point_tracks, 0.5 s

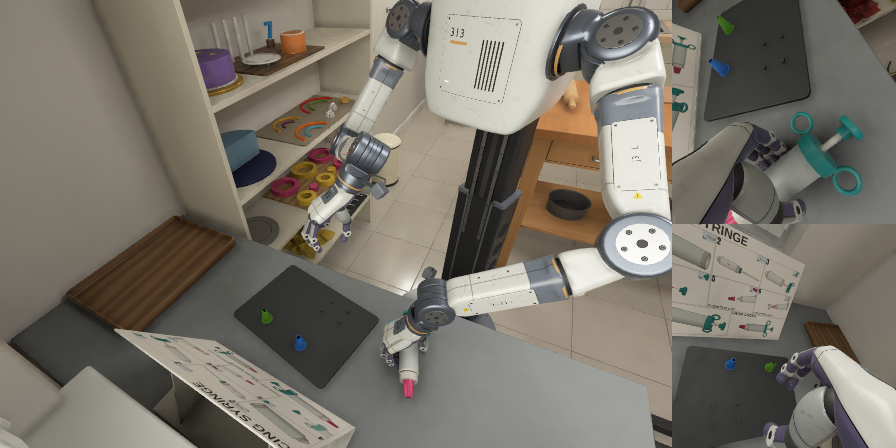R -12 41 784, 8 78 63, -95 26 -20, 49, tips 15 15 124, 24 78 125, 6 78 125, -10 40 66, -22 39 59. L 176 305 815, 38 75 54, 90 -16 -41, 47, tips 15 -14 125, 21 -75 125, 4 -77 125, -12 -78 121, -28 -76 110. Camera 787, -6 -77 -64
0: (324.5, 198.2, 0.709)
1: (343.5, 236.7, 0.791)
2: (315.5, 244.6, 0.777)
3: (0.015, 0.015, 0.124)
4: (0.024, 0.078, 0.125)
5: (0.006, 0.078, 0.125)
6: (-0.010, 0.040, 0.066)
7: (-0.022, 0.039, 0.059)
10: (393.9, 319.5, 0.750)
11: (421.9, 348.8, 0.801)
12: (394.3, 349.0, 0.829)
13: (0.015, -0.014, 0.125)
14: (0.021, -0.075, 0.125)
15: (0.004, -0.077, 0.125)
16: (-0.012, -0.078, 0.121)
17: (-0.028, -0.076, 0.110)

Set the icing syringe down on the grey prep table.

0: (324.5, 198.2, 0.709)
1: (343.5, 236.6, 0.791)
2: (315.5, 244.5, 0.777)
3: (0.015, 0.014, 0.124)
4: (0.024, 0.079, 0.125)
5: (0.006, 0.079, 0.125)
7: (-0.021, 0.039, 0.060)
10: (393.9, 319.5, 0.750)
11: (428.8, 348.9, 0.795)
12: (388.0, 349.1, 0.835)
13: (0.015, -0.003, 0.125)
14: (0.020, -0.102, 0.124)
15: (0.004, -0.095, 0.125)
16: (-0.012, -0.091, 0.121)
17: (-0.028, -0.093, 0.108)
